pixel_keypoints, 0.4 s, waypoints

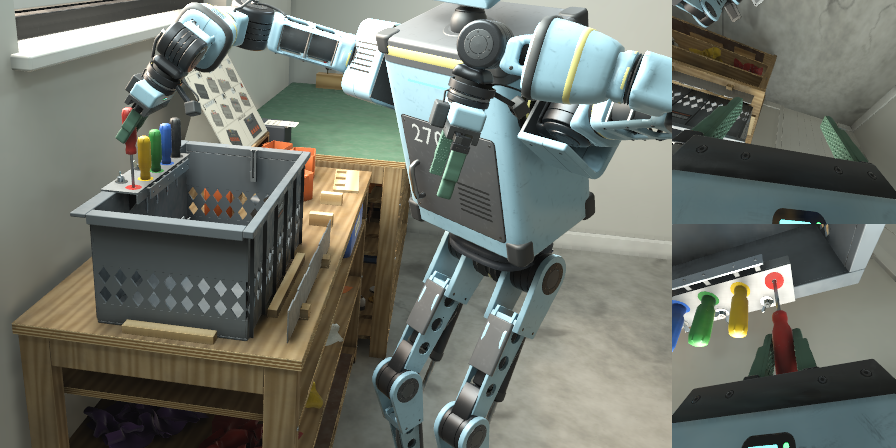R -407 -175 1392, -60 72 35, -14 34 -93, 25. L 163 -71 1106, -26 90 35, -3 35 -93, 110. Base. Camera 703, 5 -93 -36

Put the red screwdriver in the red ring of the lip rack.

R323296501295365497288370506 L629319500 B500500500
